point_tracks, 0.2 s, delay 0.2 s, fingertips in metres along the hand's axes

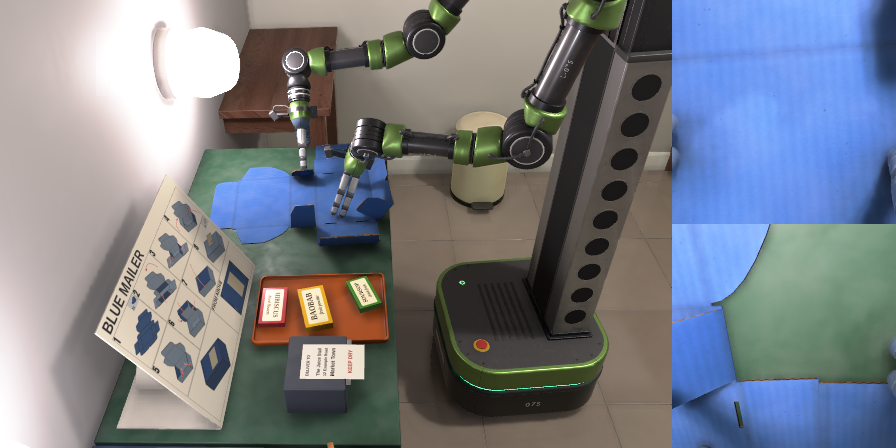R -90 -203 1674, 5 82 56, -5 -56 83, 126, tips 0 -88 138, 12 74 147, -12 74 146. L 16 -79 1561, -31 73 61, 11 -61 78, 126, tips 0 77 146, 12 -74 147, -12 -75 146. Base. Camera 953, -5 -77 -64
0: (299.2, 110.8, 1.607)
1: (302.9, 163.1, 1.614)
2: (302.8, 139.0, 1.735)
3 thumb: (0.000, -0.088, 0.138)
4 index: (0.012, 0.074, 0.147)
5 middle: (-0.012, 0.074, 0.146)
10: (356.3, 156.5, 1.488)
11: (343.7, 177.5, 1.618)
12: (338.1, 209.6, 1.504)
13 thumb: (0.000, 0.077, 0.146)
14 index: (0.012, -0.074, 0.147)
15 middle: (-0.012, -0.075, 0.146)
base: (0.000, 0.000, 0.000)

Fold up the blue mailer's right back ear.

0: (299.6, 125.6, 1.590)
1: (303.7, 177.6, 1.618)
2: (303.0, 146.9, 1.724)
3 thumb: (0.000, -0.066, 0.149)
10: (357.1, 161.3, 1.495)
11: (345.1, 182.6, 1.624)
12: (339.7, 213.4, 1.515)
13 thumb: (0.000, 0.074, 0.146)
15 middle: (-0.012, -0.061, 0.151)
base: (0.000, 0.000, -0.001)
